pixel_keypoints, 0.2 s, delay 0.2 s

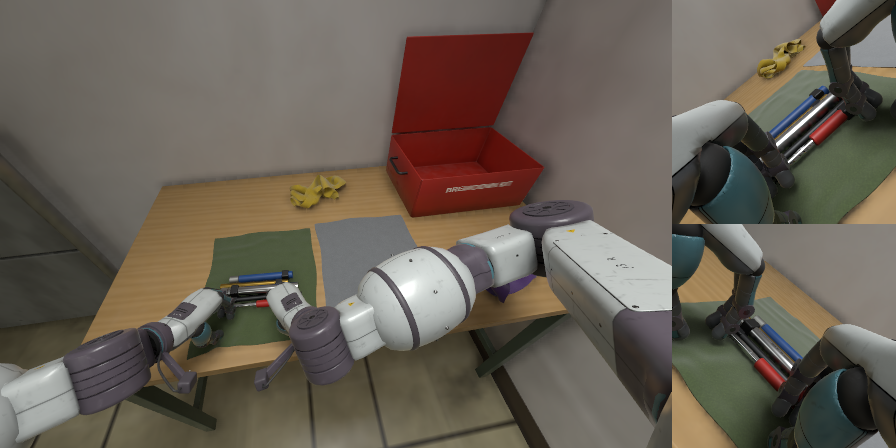R -116 225 616, -10 57 82, -47 -75 46, 12, tips 21 42 153, 30 74 154, 6 74 154. L -267 234 608, 4 56 83, -18 82 -55, 25, tips 21 -35 152, 30 -80 155, 6 -80 154. Base. Head -12 45. Camera 1420, 0 -71 -71

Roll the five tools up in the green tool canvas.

R444603526454652496446624520t500490500i500510500m500510500 L368612530381665497393628520t500510501i500497500m500496500
